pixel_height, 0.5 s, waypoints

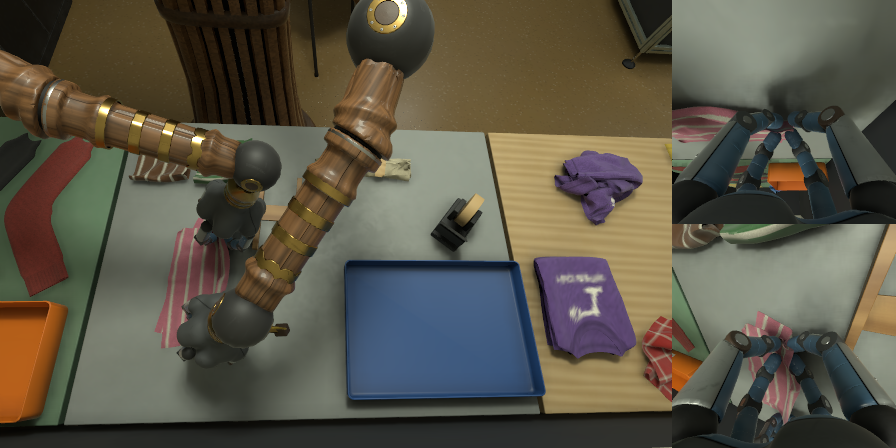R -208 765 282, -40 91 -7, 66 24 -71, 20, tips 0 -20 178, 19 1 177, 0 20 176, -19 0 179. L -210 767 64, -42 91 0, 64 29 -71, 22, tips 0 22 178, 16 0 179, 0 -20 177, -16 0 179. Base. Camera 800, 6 93 37, 100 -7 0

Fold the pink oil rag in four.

R222230039502501495524t500488500i513499502m499513503r487500500 L209332037501500495523t500510500i515499499m501489501r483501500
